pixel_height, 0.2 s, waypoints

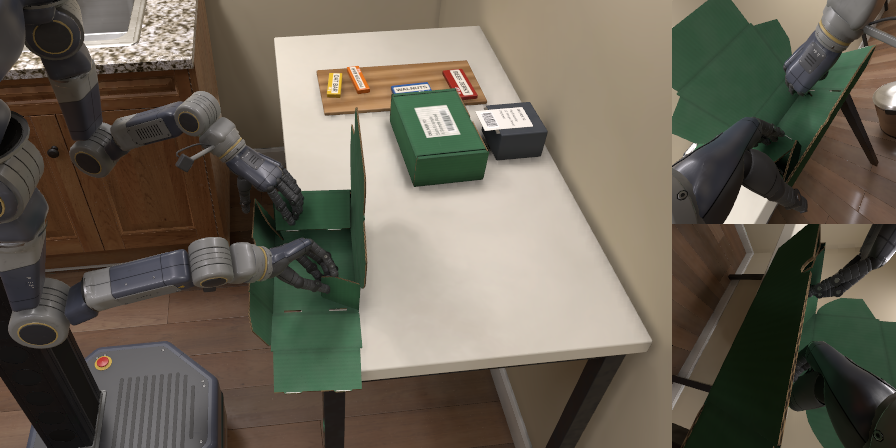R -22 932 772, 74 63 -22, 31 -4 95, 0, tips 10 41 123, 21 53 126, 4 53 124, -13 53 122, -28 50 110. L -134 911 942, 15 99 -7, -89 17 43, 95, tips 15 9 124, 21 -102 126, 4 -101 125, -12 -102 122, -28 -101 104. Base. Camera 973, 0 71 71, 100 0 0

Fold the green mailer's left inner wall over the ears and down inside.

R323286037500500501500t508531485i498478489m500492496r501497499l500500500 L270208074496480492499t500499500m500500500r499502500l500500500
